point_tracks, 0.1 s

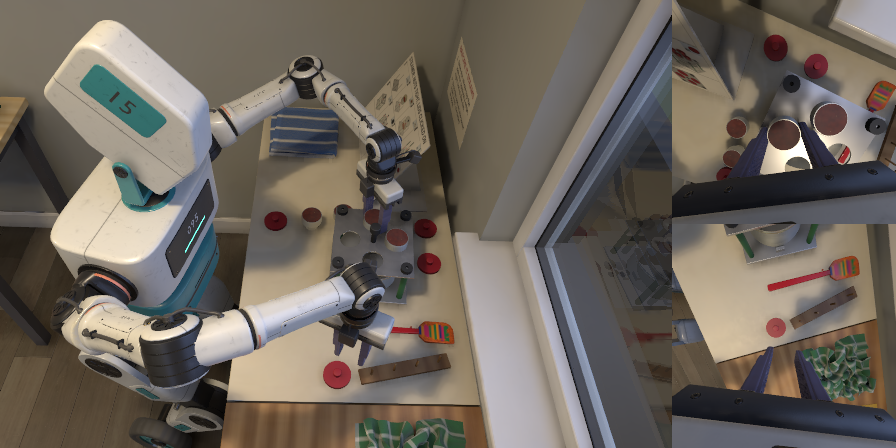R 30 261 1046, -5 62 78, 91 35 -23, 40. L 99 -12 1318, -1 61 80, 50 69 -52, 57. Base. Camera 1172, 5 -62 -78
0: (354.2, 324.5, 0.952)
1: (336.3, 346.2, 1.053)
2: (363.4, 358.3, 1.040)
10: (377.7, 187.0, 1.223)
11: (382.2, 228.7, 1.298)
12: (366.0, 208.0, 1.338)
base: (0.000, 0.000, 0.000)

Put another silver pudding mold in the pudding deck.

0: (354.2, 324.3, 0.952)
1: (336.2, 346.0, 1.053)
2: (363.4, 358.2, 1.039)
10: (377.6, 186.9, 1.223)
11: (383.8, 230.7, 1.294)
12: (364.3, 205.9, 1.342)
